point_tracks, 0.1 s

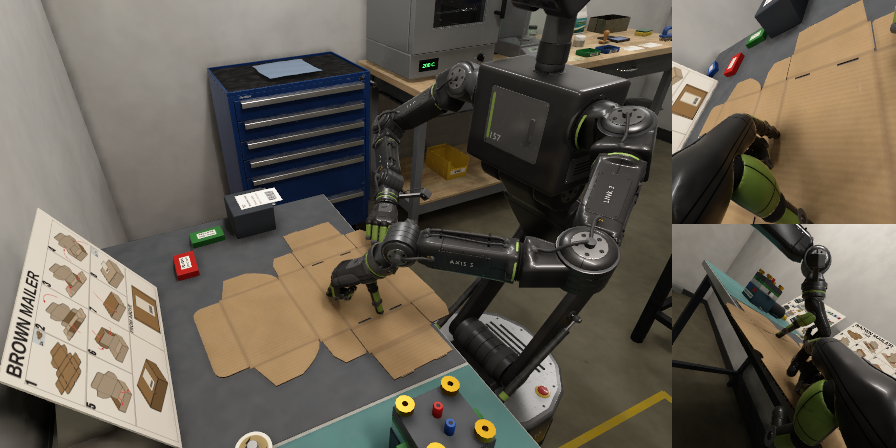R 127 79 1116, -9 100 0, -18 -1 -98, 24, tips 16 20 106, 17 74 107, 6 43 74, -10 40 66, -21 39 59. L 37 166 959, 2 83 55, 88 25 -40, 74, tips 15 15 122, 15 -106 124, 6 -43 74, -10 -40 66, -21 -39 60. Base. Camera 687, -3 -83 -56
0: (389.2, 207.2, 1.116)
1: (385.7, 253.9, 1.138)
2: (384.6, 254.9, 1.095)
3: (0.016, 0.020, 0.106)
4: (0.017, 0.074, 0.107)
5: (0.006, 0.043, 0.074)
6: (-0.010, 0.040, 0.066)
7: (-0.021, 0.039, 0.059)
10: (352.4, 255.7, 0.893)
11: (372.1, 306.3, 0.941)
12: (333.1, 292.7, 0.978)
13: (0.015, 0.015, 0.122)
14: (0.015, -0.106, 0.124)
15: (0.006, -0.043, 0.074)
16: (-0.010, -0.040, 0.066)
17: (-0.021, -0.039, 0.060)
base: (0.000, 0.000, 0.000)

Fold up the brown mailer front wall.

0: (384.5, 208.5, 1.111)
1: (381.1, 255.5, 1.133)
2: (379.8, 256.5, 1.089)
4: (0.016, 0.073, 0.107)
6: (-0.010, 0.040, 0.067)
10: (353.2, 259.4, 0.896)
11: (369.7, 308.3, 0.947)
12: (337.0, 296.9, 0.979)
13: (0.016, 0.011, 0.123)
